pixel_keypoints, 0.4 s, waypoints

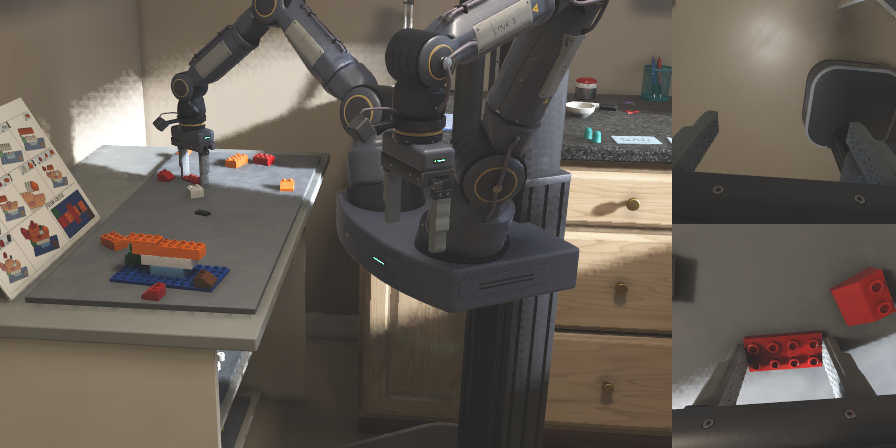R -346 -117 2076, 0 94 34, -74 -23 63, 63. L 103 5 1126, -1 94 34, -41 -32 85, 110. Base. Camera 632, 1 -94 -34

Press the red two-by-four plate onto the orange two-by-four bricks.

R354338475366416476348407475 L580373500 B500500500
